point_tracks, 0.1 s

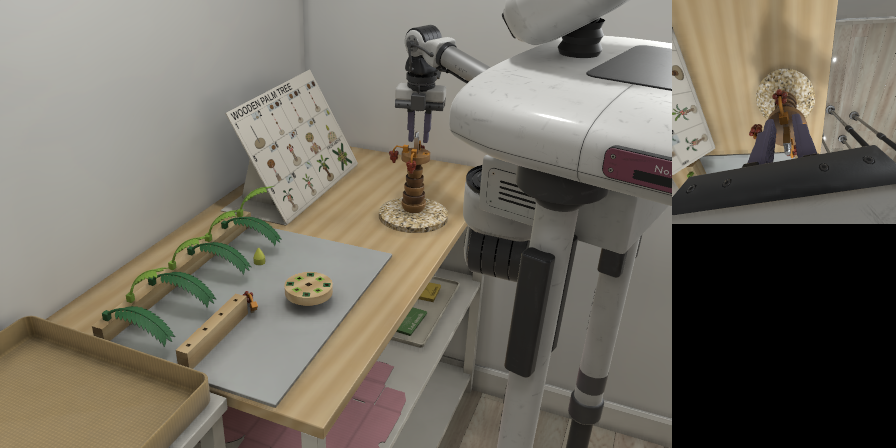R 196 -207 1630, 1 89 46, 97 11 -23, 24. Base. Camera 774, -1 -89 -46
0: (420.1, 85.9, 1.575)
1: (408.5, 134.7, 1.635)
2: (426.9, 136.2, 1.625)
base: (0.000, 0.000, 0.000)

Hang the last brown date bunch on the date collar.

0: (420.7, 73.3, 1.561)
1: (408.9, 123.0, 1.622)
2: (427.5, 124.4, 1.612)
